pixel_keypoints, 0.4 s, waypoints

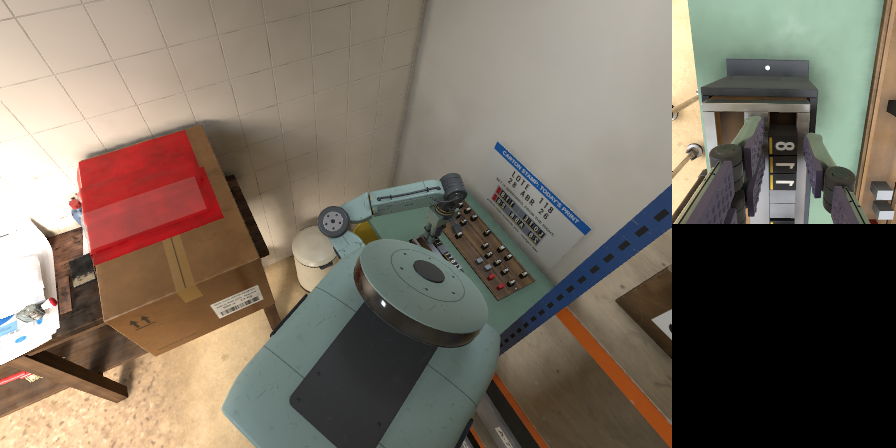R 342 34 1291, 0 56 83, 89 -38 26, 30. Base. Camera 1209, 0 -57 -82

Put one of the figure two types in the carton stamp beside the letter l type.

R627481485612514488621508486
